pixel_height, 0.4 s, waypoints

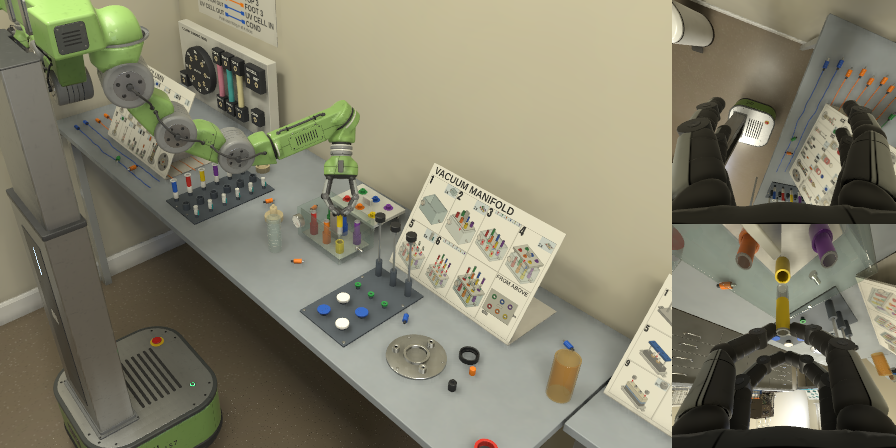R 11 1048 1546, -2 83 -56, 100 1 -3, 10, tips 18 -13 146, 18 13 146, -18 7 144, -18 -5 144. L -998 919 2190, 0 100 -1, 54 0 84, 126, tips 18 74 147, 18 -74 147, -18 -74 147, -18 74 147. Base. Camera 1204, 0 58 82, 100 0 0

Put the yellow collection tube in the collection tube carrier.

R339216138501501499490t500512495i500483492m500491496r500509495 L036070284 B500500500
